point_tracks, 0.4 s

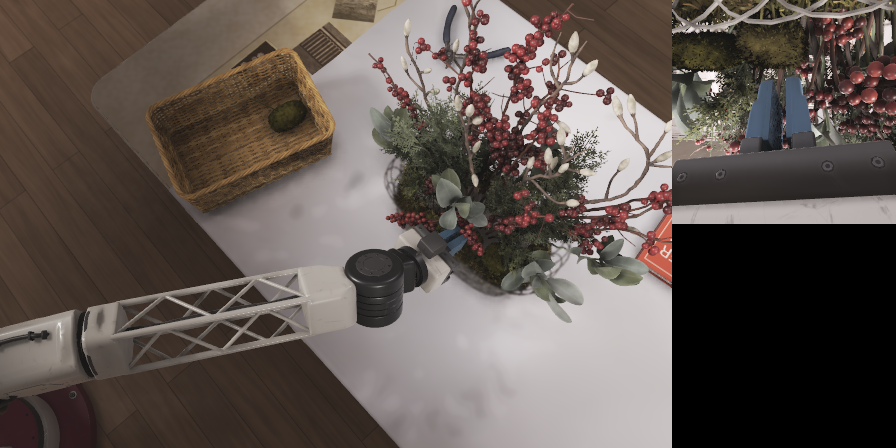R 206 28 945, 78 -38 50, -60 -70 39, 8. Camera 1124, -5 -33 -94
0: (404.4, 268.4, 0.884)
1: (459.3, 244.7, 0.939)
2: (448.3, 233.3, 0.950)

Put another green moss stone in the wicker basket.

0: (404.3, 268.5, 0.893)
1: (457.1, 243.7, 0.949)
2: (449.3, 235.6, 0.957)
